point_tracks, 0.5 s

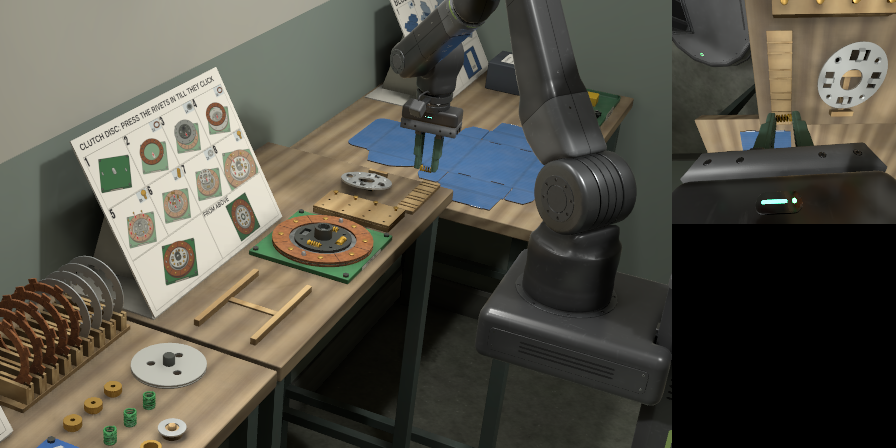R 179 -120 2212, -7 89 46, -93 -23 29, 23. Base. Camera 939, 7 -89 -45
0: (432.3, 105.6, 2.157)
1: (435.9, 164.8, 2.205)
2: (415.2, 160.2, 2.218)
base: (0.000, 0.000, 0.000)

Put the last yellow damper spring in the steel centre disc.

0: (406.5, 110.4, 2.099)
1: (405.5, 169.2, 2.153)
2: (395.1, 168.4, 2.153)
